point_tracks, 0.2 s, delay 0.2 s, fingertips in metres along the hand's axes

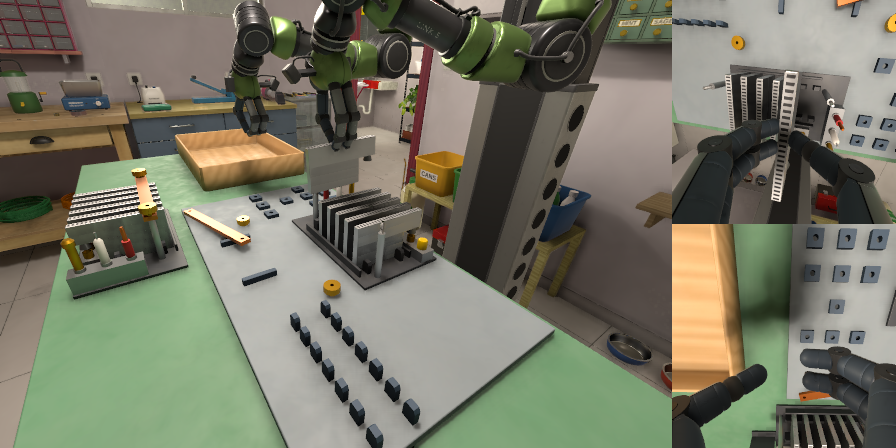R -216 -227 789, -2 88 48, 63 38 -68, 29, tips 0 -23 129, 12 22 130, -12 23 131. L 2 -151 563, 12 92 37, -53 -25 81, 6, tips 0 12 145, 12 -11 147, -12 -12 147. Base. Camera 348, 2 -88 -47
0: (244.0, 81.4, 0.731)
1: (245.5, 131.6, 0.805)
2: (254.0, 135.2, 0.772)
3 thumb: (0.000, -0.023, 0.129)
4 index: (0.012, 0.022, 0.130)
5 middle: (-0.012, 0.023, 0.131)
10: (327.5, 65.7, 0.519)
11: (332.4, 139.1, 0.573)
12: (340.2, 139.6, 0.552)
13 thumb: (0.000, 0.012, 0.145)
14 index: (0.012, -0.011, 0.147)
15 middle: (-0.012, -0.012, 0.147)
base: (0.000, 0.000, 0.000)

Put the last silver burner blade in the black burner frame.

4 index: (0.012, 0.022, 0.131)
5 middle: (-0.012, 0.022, 0.131)
10: (329.0, 106.8, 0.578)
11: (334.6, 169.8, 0.631)
12: (339.9, 171.0, 0.614)
13 thumb: (0.000, -0.003, 0.138)
14 index: (0.012, 0.001, 0.141)
15 middle: (-0.012, -0.001, 0.142)
